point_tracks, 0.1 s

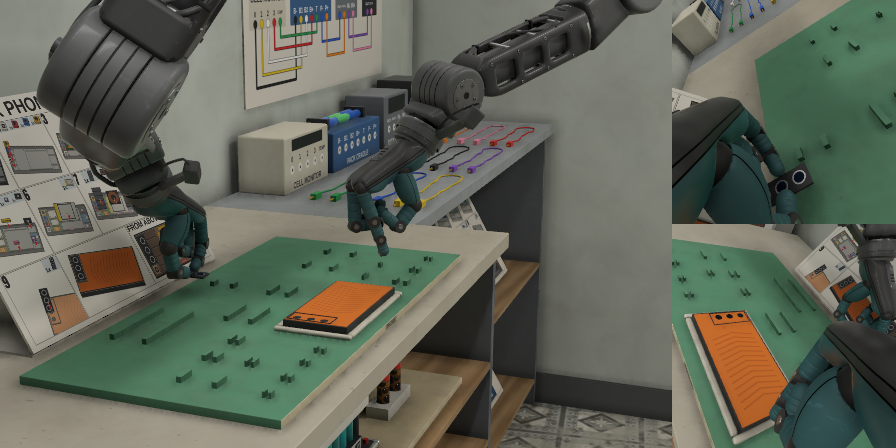R 60 29 1336, 5 99 10, -95 8 -29, 0, tips 21 44 80, 17 47 124, 6 44 74, -10 40 67. L -192 70 1356, 6 97 23, -28 23 -93, 7, tips 18 -31 107, 18 -62 108, 6 -45 64, -10 -42 57. Base. Camera 419, -1 -97 -24
0: (377.6, 151.5, 1.324)
1: (389.2, 244.7, 1.339)
2: (374.5, 246.0, 1.333)
3: (0.021, 0.044, 0.080)
4: (0.017, 0.047, 0.124)
5: (0.006, 0.044, 0.074)
6: (-0.010, 0.040, 0.067)
10: (179.3, 186.1, 1.329)
11: (183.2, 279.6, 1.344)
12: (191.8, 273.8, 1.369)
13: (0.018, -0.031, 0.107)
14: (0.018, -0.062, 0.108)
15: (0.006, -0.045, 0.064)
16: (-0.010, -0.042, 0.057)
base: (0.000, 0.000, 0.000)

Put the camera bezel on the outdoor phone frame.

3: (0.022, 0.044, 0.080)
4: (0.017, 0.048, 0.125)
10: (186.0, 183.7, 1.319)
11: (191.0, 277.1, 1.337)
12: (197.4, 272.8, 1.356)
13: (0.018, -0.032, 0.105)
14: (0.018, -0.058, 0.106)
